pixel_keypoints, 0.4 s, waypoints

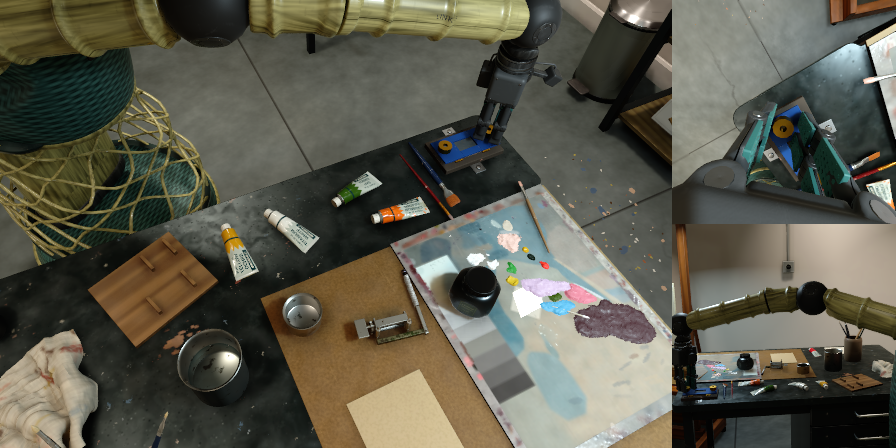R 296 -187 955, -1 56 83, -37 77 -52, 31. Base. Camera 1430, 1 -56 -83

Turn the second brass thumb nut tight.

R671278500644340500661365501 B500500500
